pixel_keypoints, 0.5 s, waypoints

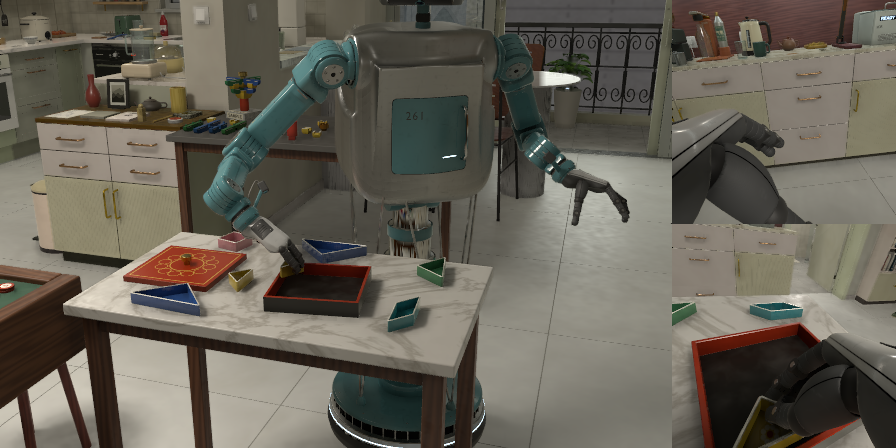R -92 92 1647, 45 69 56, 54 29 -79, 0, tips 15 41 124, 24 54 125, 6 56 125. L 637 -14 1772, 6 94 -33, -99 11 12, 96, tips 15 12 123, 21 -106 124, 4 -106 125. Base. Camera 668, -1 -95 -32

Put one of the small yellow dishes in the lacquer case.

R431520505455571505460576505t501510497i499495498m500495497 L752422500
